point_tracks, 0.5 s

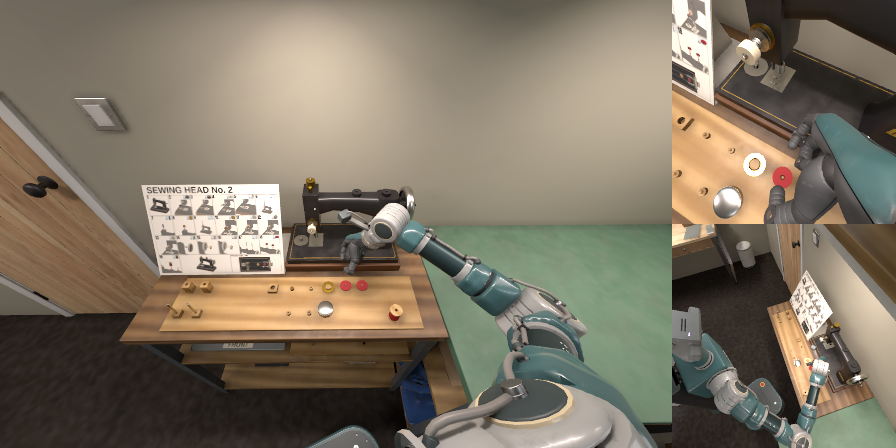R 21 126 658, -37 88 29, -15 -36 92, 31, tips 16 15 107, 16 79 108, 6 44 74, -10 40 66, -21 39 60. Base. Head -21 44. Camera 653, 0 -72 -69
0: (358.8, 230.2, 0.623)
1: (343.8, 270.6, 0.634)
2: (340.7, 261.3, 0.681)
3: (0.016, 0.015, 0.107)
4: (0.016, 0.079, 0.108)
5: (0.006, 0.044, 0.074)
6: (-0.010, 0.040, 0.066)
7: (-0.021, 0.039, 0.060)
base: (0.000, 0.000, 0.000)
head: (-0.360, 0.762)

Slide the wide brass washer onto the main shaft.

0: (339.7, 240.5, 0.607)
1: (335.7, 279.2, 0.648)
2: (330.3, 267.2, 0.688)
5: (0.006, 0.044, 0.073)
